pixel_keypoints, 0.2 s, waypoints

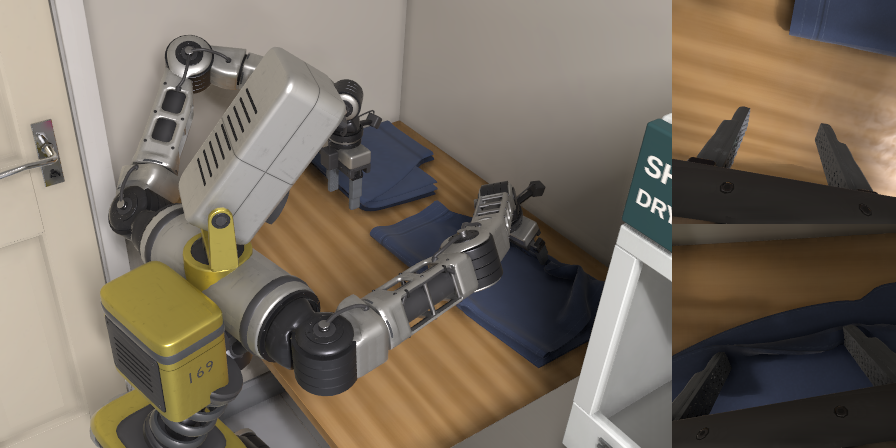R 379 45 1721, 37 44 82, 72 42 -55, 110. L 15 -60 1641, -1 80 60, 55 50 -66, 65. Base. Camera 1900, 1 -80 -60

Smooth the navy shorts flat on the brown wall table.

R668492501654511501706551501 L508376500519469500495438500 B500500500
